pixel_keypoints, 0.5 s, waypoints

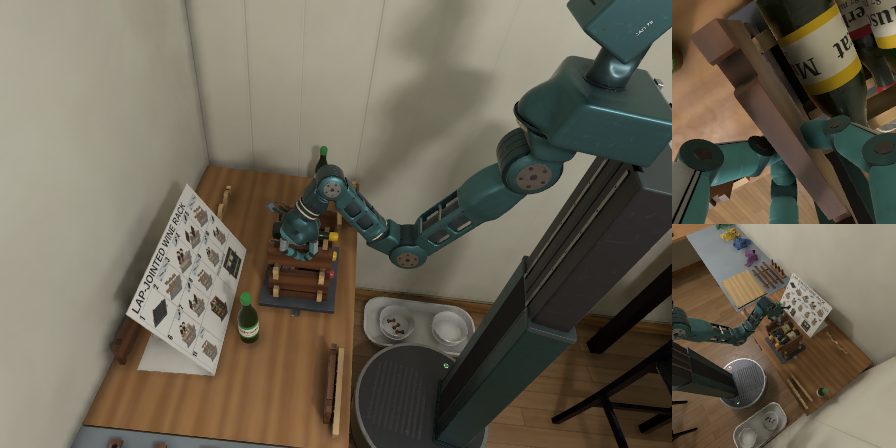R -92 78 1055, -8 65 76, 90 -28 33, 5, tips 0 -5 149, 18 11 152, -5 3 151. Base. Camera 1026, 10 -70 -71

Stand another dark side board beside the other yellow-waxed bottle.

R463504509453553504473543513t500526479i460476466m535480463 B500500500
